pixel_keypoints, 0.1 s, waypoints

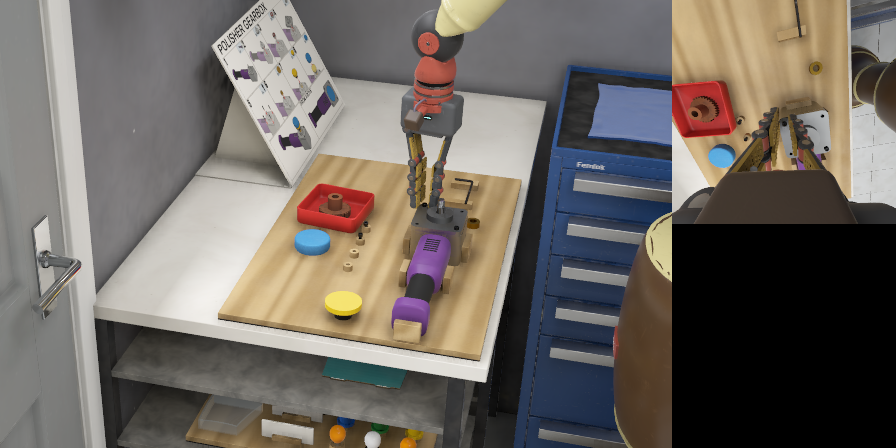R 151 -50 1879, -3 88 48, 92 21 -34, 15. Base. Camera 943, 2 -88 -48

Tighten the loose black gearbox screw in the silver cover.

R591357500577456494595453506 B500500500
